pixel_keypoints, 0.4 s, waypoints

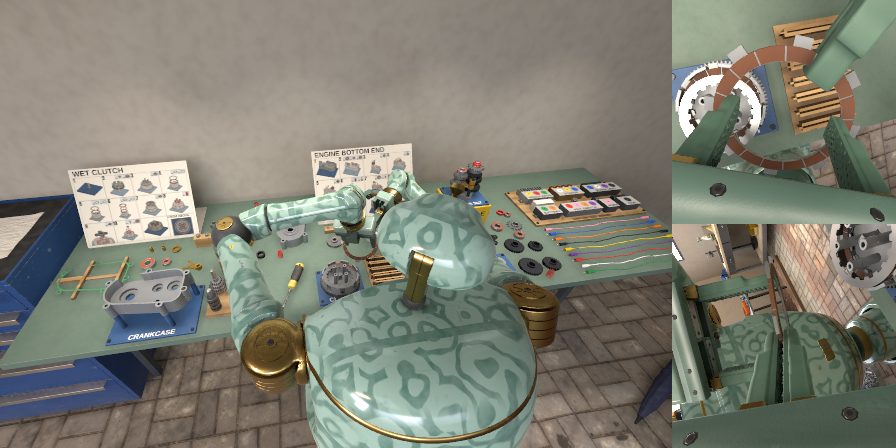R 102 22 951, -54 77 -33, 21 51 84, 2. L 73 55 926, 21 51 83, 95 8 -29, 70. Base. Camera 865, -1 -75 -67

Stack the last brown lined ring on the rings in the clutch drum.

R550465500531504494533513506 L517495500541528497506524502
